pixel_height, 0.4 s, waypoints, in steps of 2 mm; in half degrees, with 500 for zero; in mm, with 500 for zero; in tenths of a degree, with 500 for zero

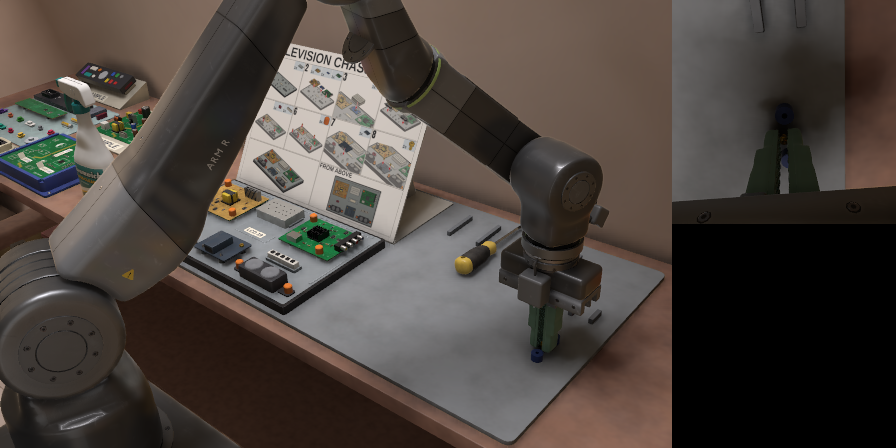R 218 625 759, 0 100 0, 72 0 -70, 6. Base. Camera 1355, -4 50 86, 100 7 0

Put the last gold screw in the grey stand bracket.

R512304383500488500494 B500500500
